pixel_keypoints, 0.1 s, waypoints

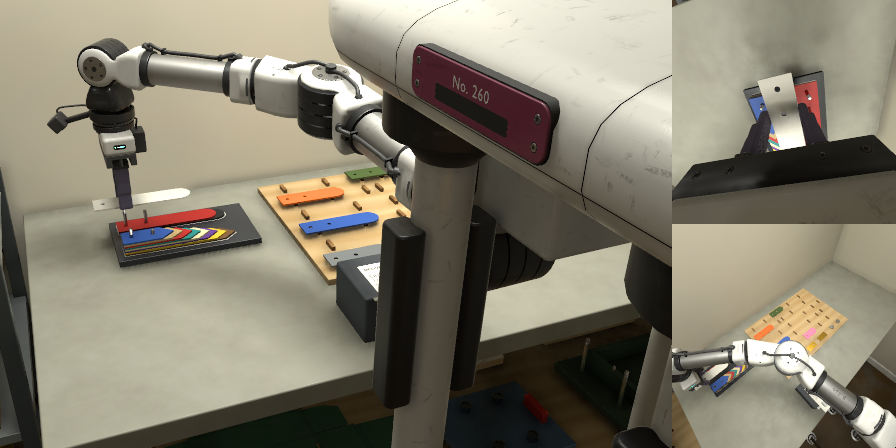R -353 -47 1239, 0 89 45, -37 -42 83, 39. Base. Camera 620, 1 -89 -45

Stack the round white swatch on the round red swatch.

R290357519300466521296449515 B500501500
